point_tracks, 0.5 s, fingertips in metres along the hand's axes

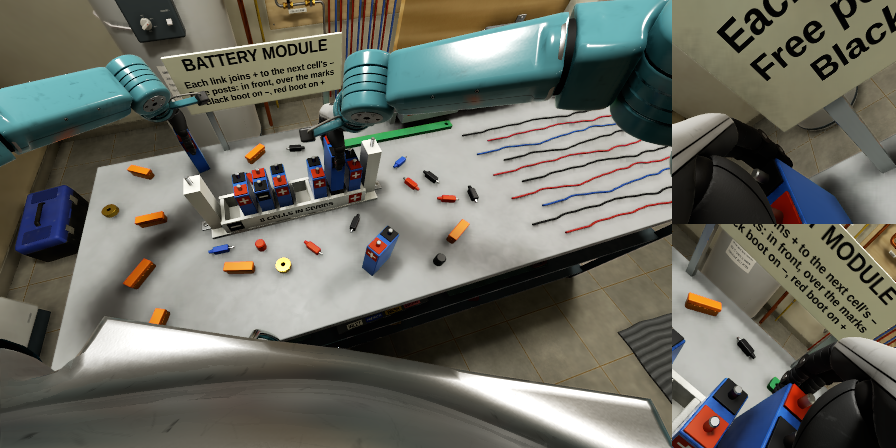R -5 -150 545, -1 52 86, -28 -82 49, 56, tips 15 11 125, 24 82 125, 7 82 126. L -373 -212 652, -1 52 86, 54 72 -43, 66, tips 15 -5 125, 24 -89 126, 6 -84 125. Base. Camera 539, 0 -51 -86
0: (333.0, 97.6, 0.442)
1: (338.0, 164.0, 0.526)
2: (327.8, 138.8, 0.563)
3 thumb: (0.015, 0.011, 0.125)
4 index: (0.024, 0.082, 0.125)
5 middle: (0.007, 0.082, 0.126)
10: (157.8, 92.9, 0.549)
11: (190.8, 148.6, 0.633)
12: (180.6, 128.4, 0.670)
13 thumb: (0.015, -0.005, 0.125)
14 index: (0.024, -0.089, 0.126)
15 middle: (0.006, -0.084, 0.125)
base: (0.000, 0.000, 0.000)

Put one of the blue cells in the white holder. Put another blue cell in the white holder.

0: (332.0, 108.8, 0.457)
1: (336.9, 168.6, 0.545)
2: (329.0, 148.5, 0.575)
3 thumb: (0.016, 0.036, 0.120)
4 index: (0.023, 0.068, 0.123)
5 middle: (0.006, 0.069, 0.123)
10: (155.4, 89.7, 0.542)
11: (188.6, 145.4, 0.628)
12: (179.3, 127.0, 0.662)
13 thumb: (0.015, -0.011, 0.125)
14 index: (0.024, -0.083, 0.126)
15 middle: (0.007, -0.084, 0.125)
